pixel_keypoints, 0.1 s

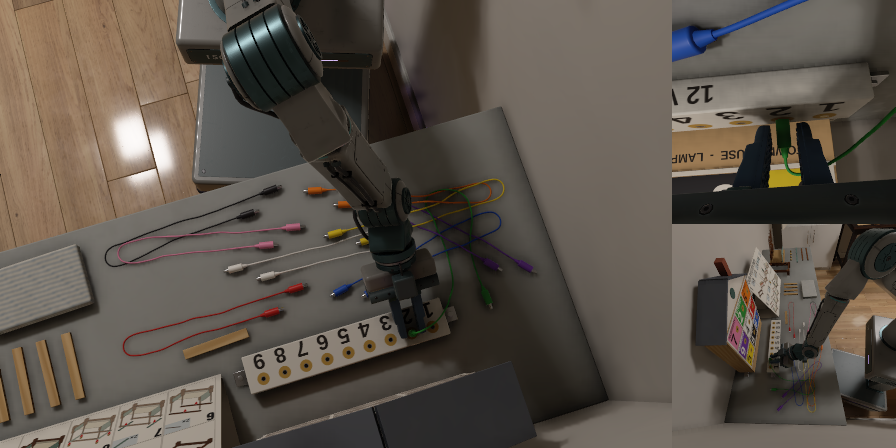R 122 166 1255, 23 89 40, 96 -27 5, 20. Camera 1309, -1 -21 -98

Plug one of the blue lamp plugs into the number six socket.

R557545496560647496584636496
